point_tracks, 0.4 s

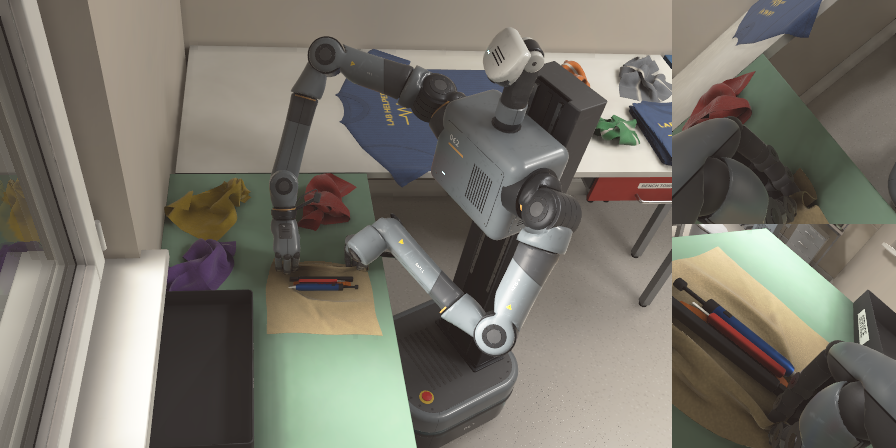R -119 111 1745, -7 70 71, 9 72 -69, 0, tips 16 41 122, 24 53 124, 6 52 124, -13 49 121. L 63 111 1765, -8 69 71, 9 72 -69, 0, tips 16 -45 120, 24 -56 124, 6 -56 123, -13 -53 121. Base. Camera 2133, 8 -69 -72
0: (290.6, 233.7, 1.660)
1: (289.5, 262.1, 1.752)
2: (289.9, 267.9, 1.738)
3: (0.016, 0.041, 0.122)
4: (0.024, 0.053, 0.124)
5: (0.006, 0.052, 0.124)
6: (-0.013, 0.049, 0.121)
10: (363.8, 233.9, 1.679)
11: (359.2, 267.6, 1.758)
12: (358.4, 261.9, 1.772)
13: (0.016, -0.045, 0.120)
14: (0.024, -0.056, 0.124)
15: (0.006, -0.056, 0.123)
16: (-0.013, -0.053, 0.121)
base: (0.000, 0.000, 0.000)

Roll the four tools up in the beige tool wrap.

0: (290.7, 231.1, 1.643)
1: (289.7, 259.9, 1.735)
2: (290.0, 265.7, 1.722)
3: (0.020, 0.066, 0.109)
4: (0.023, 0.036, 0.116)
5: (0.006, 0.044, 0.120)
6: (-0.013, 0.048, 0.121)
10: (364.9, 230.8, 1.663)
11: (360.1, 265.0, 1.742)
12: (359.3, 259.2, 1.756)
13: (0.020, -0.064, 0.111)
14: (0.023, -0.041, 0.117)
15: (0.006, -0.050, 0.121)
